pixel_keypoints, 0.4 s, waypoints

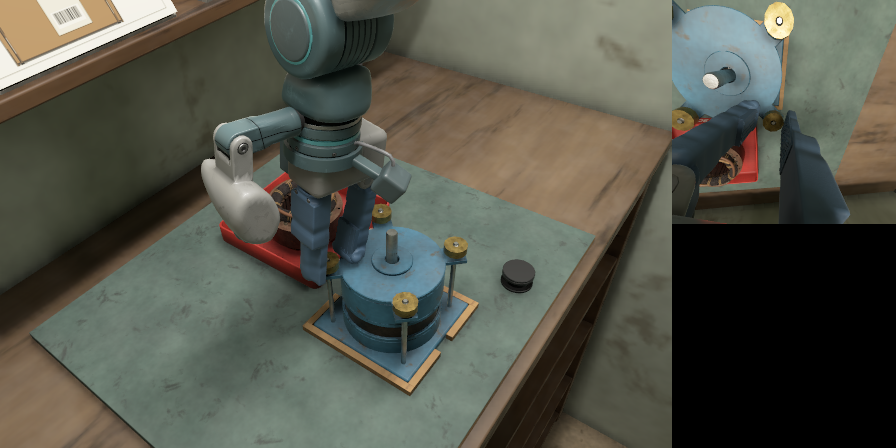R -19 43 588, -5 80 60, -77 35 -54, 31. Camera 545, -6 -74 -66

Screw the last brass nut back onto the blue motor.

R483411502491543506493591481
